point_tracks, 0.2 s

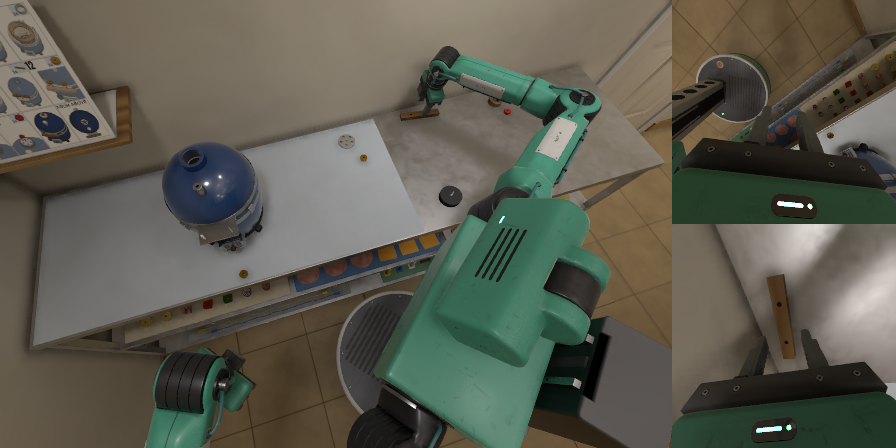R 321 -437 1153, -4 24 97, 18 96 -23, 47. L -196 302 620, 1 42 91, -84 -48 23, 35. Base. Camera 940, -1 -41 -91
0: (433.6, 81.9, 1.037)
1: (420.3, 96.3, 1.161)
2: (424.7, 112.0, 1.146)
10: (213.8, 377.7, 0.511)
11: (224.9, 367.7, 0.626)
12: (246.5, 384.4, 0.613)
base: (0.000, 0.000, 0.000)

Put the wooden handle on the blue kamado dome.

0: (434.3, 81.7, 1.040)
1: (421.3, 95.7, 1.164)
2: (425.5, 111.5, 1.149)
10: (213.6, 377.9, 0.511)
11: (224.8, 367.8, 0.626)
12: (246.4, 384.6, 0.613)
